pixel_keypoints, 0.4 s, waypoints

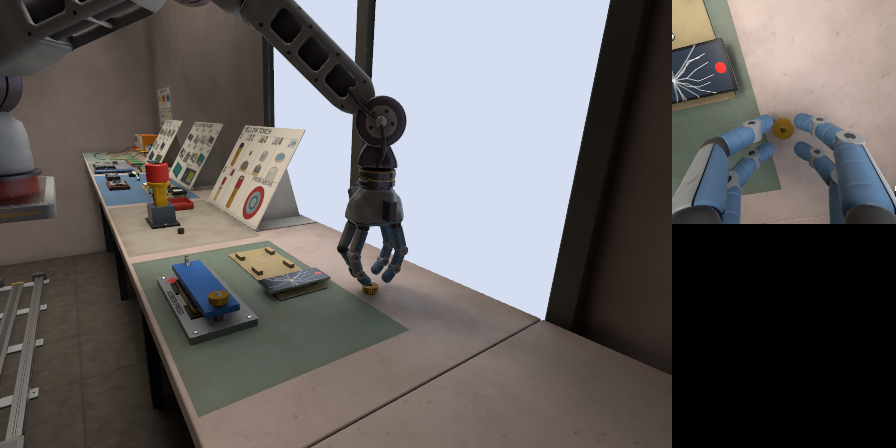R 61 83 641, -3 96 27, 91 -9 41, 23, tips 18 -19 147, 18 19 147, -18 19 147, -18 -19 147. Base. Camera 290, 3 -96 -27

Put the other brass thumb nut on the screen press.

R538485505524586506542582503t500500500i500500500m500499500r500501500 B500500500
